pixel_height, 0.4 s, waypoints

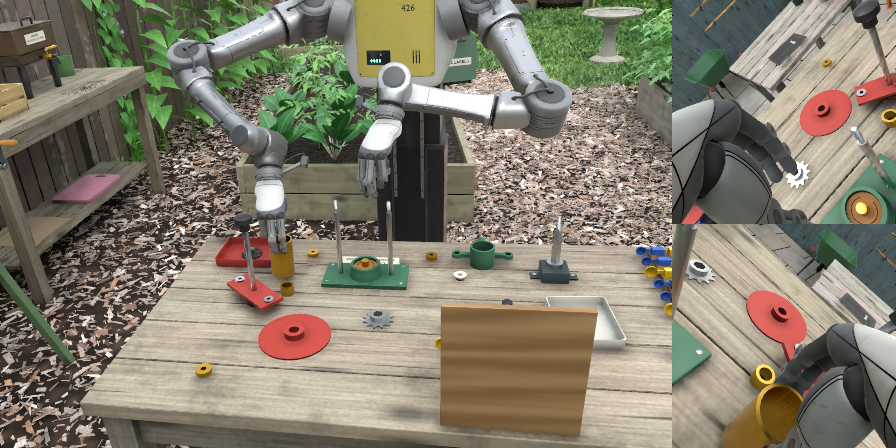R -181 662 1259, 0 100 0, -1 0 -100, 49, tips 13 17 134, 26 82 136, 7 82 135, -11 44 68. L 50 522 1224, 2 100 -2, 44 0 90, 34, tips 14 -26 134, 26 -76 135, 7 -76 136, -11 -44 71. Base. Camera 754, -3 44 90, 100 7 0

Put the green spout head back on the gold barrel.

R278227129500500500485t501522496i499489498m500489497r500501495 L421185221501518500533t497518500i500483500m500482500r500500500 B500500500
